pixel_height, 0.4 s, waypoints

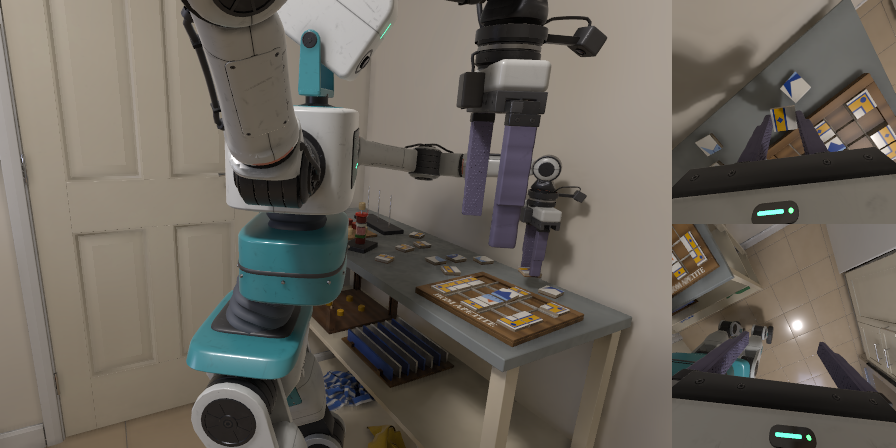R 178 114 475, 0 100 0, -9 0 -100, 128. L 520 374 1033, 0 100 0, -3 0 -100, 44. Base. Camera 433, 1 26 97, 100 -4 0

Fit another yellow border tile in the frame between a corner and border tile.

R485218318 L535278058500579500494 B500500500
